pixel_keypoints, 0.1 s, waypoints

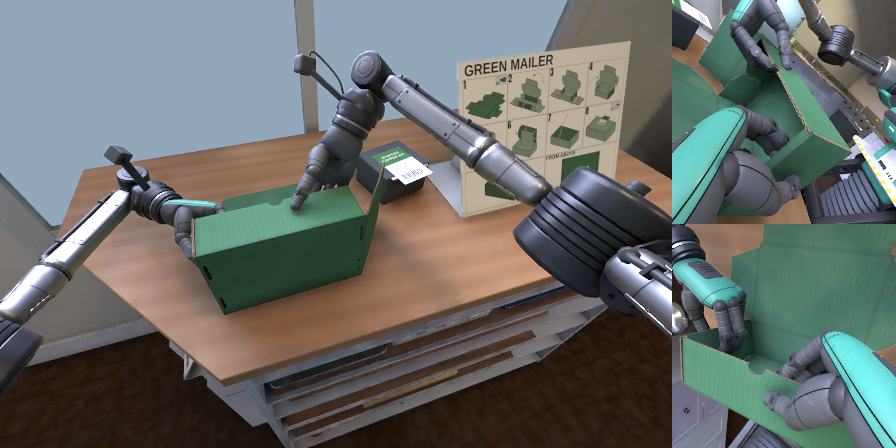R -55 -25 474, -36 84 -40, -30 30 90, 0, tips 22 37 124, 22 51 125, 4 45 122, -12 44 120, -28 49 109. L -189 51 475, 37 78 -50, -93 29 -24, 17, tips 15 -31 123, 23 -64 124, 6 -63 124, -10 -42 60, -22 -40 55. Base. Head 0 42. Camera 476, 0 -69 -72

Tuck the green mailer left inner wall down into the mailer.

R493394510465478514463485513t497527488i498487494m500498499r500500500l500501500 L365460502369551506383545498t502480493i499510497m500510497r500500500l500500500 B500500500 E498495
